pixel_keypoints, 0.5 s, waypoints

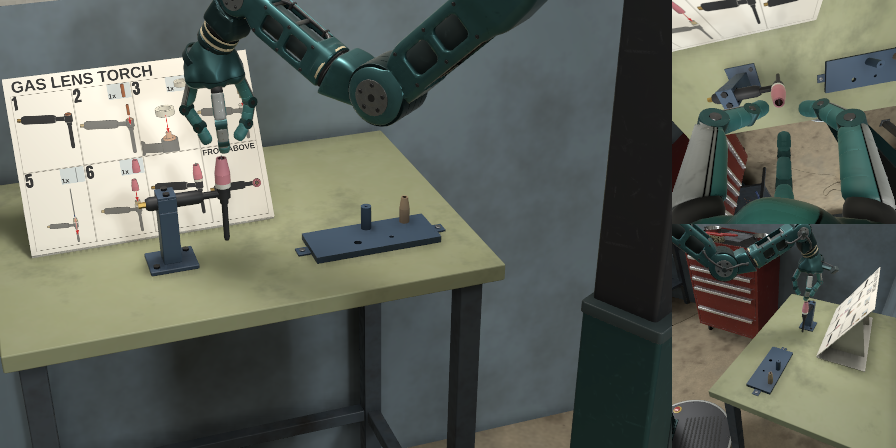R -179 -138 1773, 8 89 44, 92 10 -37, 42, tips 0 -29 152, 25 14 152, -26 15 152. Base. Camera 1771, -2 -89 -46

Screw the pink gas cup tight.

R392243485384351485419355485t500500500i499500500m500500500 B500500500
